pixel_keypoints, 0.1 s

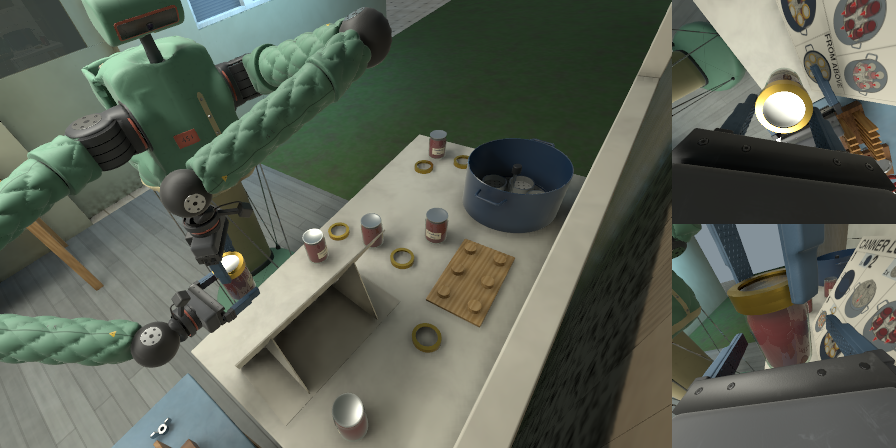R -234 137 812, 63 -51 59, 78 36 -52, 110. L -243 90 766, 14 70 70, 9 70 -71, 71. Base. Camera 1621, -14 -70 -70

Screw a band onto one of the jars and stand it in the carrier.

R362630507390565502420597512 L370499493391576498393535489 B500500500
